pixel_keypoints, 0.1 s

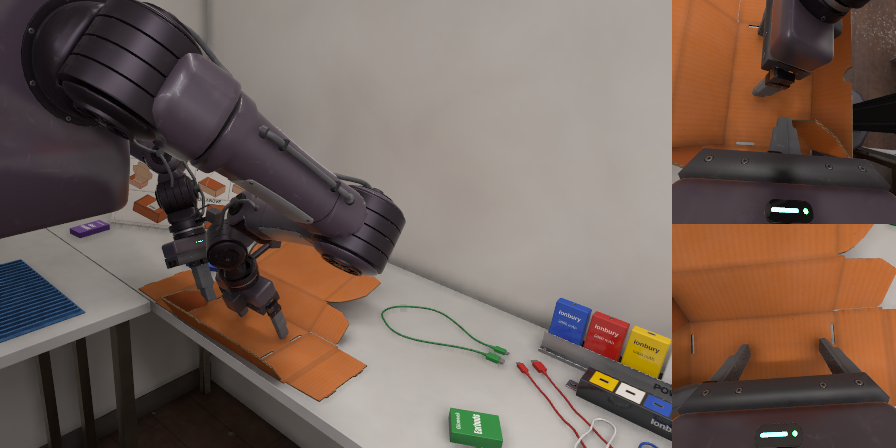R -144 186 1048, 20 73 65, 78 29 -55, 100. L -252 141 1070, 29 96 3, -64 21 -74, 0. Base. Camera 1387, 8 -93 -37

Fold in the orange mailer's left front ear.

R407583501404627502449665499 L362510508375599510386592514 B500500500
